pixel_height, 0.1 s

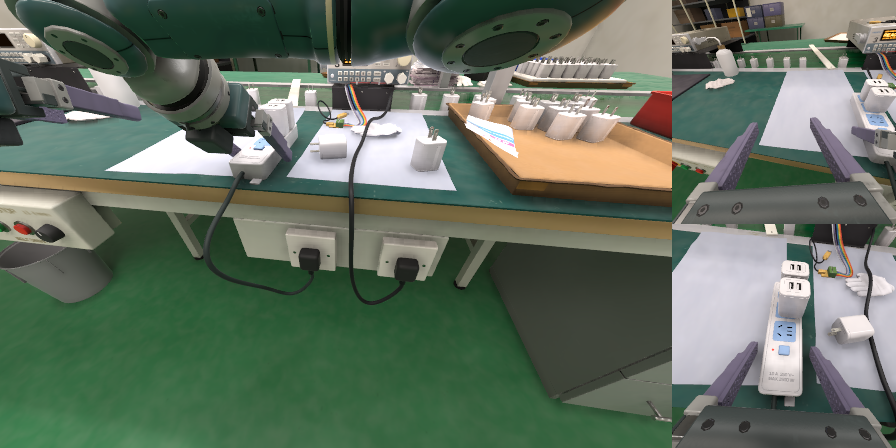R -122 146 349, 10 70 71, 99 0 -13, 76. L -301 75 298, -13 38 92, 99 0 13, 76. Camera 167, 0 65 76, 100 0 0

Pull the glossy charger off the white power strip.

R260153020500500500464 L090113093
